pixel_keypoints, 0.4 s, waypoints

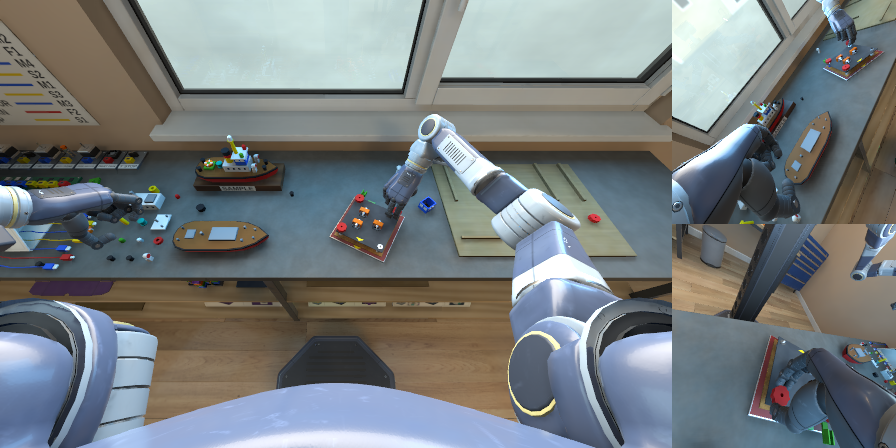R 186 -39 706, -1 54 84, -66 63 -41, 23, tips 15 26 124, 23 62 126, 6 64 125, -10 42 56, -22 42 51. L -420 11 466, 1 54 84, -48 74 -47, 21, tips 17 -22 107, 17 -72 108, 6 -43 74, -10 -40 66, -21 -39 60. Base. Head 0 57. Camera 632, 0 -54 -84

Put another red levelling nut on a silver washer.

R570441507563476503557486508t501500500i500499500m500499500r500500500l501499501 L232448500280521497300494503t500500500i500500500m500500501r500500500l500501499 B500500500
